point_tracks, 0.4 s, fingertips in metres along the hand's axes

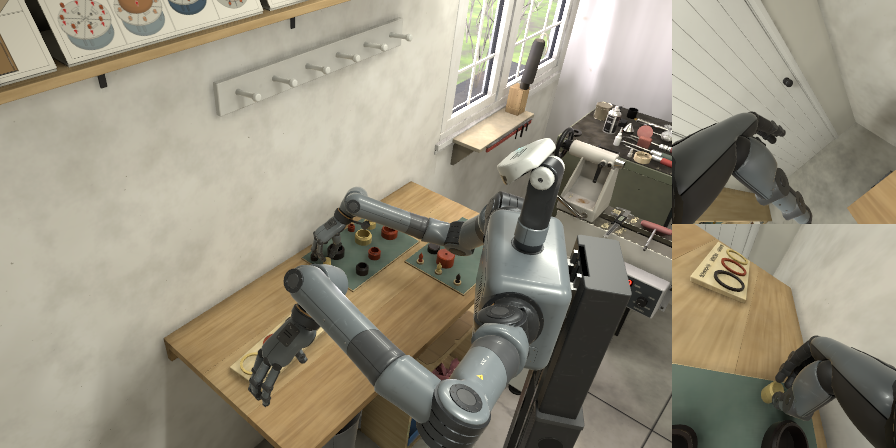R -30 105 1917, -2 80 60, -93 21 -30, 13, tips 16 32 123, 25 61 124, 6 62 125, -13 41 63. L -113 302 1161, -2 80 61, 74 -40 54, 96, tips 17 13 122, 29 -106 123, 6 -107 125, -18 -107 121. Camera 2169, 2 -80 -60
0: (326.5, 226.0, 1.845)
1: (330.8, 253.6, 1.922)
2: (321.4, 255.8, 1.912)
3 thumb: (0.016, 0.032, 0.123)
4 index: (0.025, 0.061, 0.124)
5 middle: (0.006, 0.062, 0.125)
6 ring: (-0.013, 0.041, 0.063)
10: (276.1, 332.1, 1.088)
11: (301.0, 357.6, 1.193)
12: (255.3, 388.6, 1.130)
13 thumb: (0.017, 0.013, 0.122)
14 index: (0.029, -0.106, 0.123)
15 middle: (0.006, -0.107, 0.125)
16 ring: (-0.018, -0.107, 0.121)

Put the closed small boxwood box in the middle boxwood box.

0: (326.6, 227.0, 1.846)
1: (333.4, 253.8, 1.926)
2: (318.8, 257.3, 1.911)
3 thumb: (0.016, 0.022, 0.123)
4 index: (0.026, 0.071, 0.124)
5 middle: (0.006, 0.072, 0.125)
6 ring: (-0.013, 0.041, 0.066)
10: (276.8, 332.2, 1.088)
11: (301.6, 357.7, 1.192)
12: (255.9, 388.7, 1.129)
